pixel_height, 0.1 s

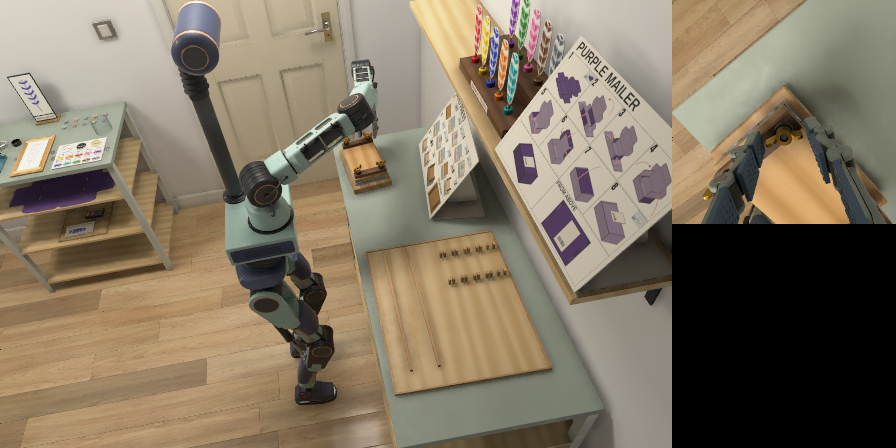R -32 1287 1660, 0 100 0, 97 0 -23, 47. Base. Camera 1399, -9 73 67, 99 12 0

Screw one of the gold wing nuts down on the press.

R366131111500501500480 B500500500
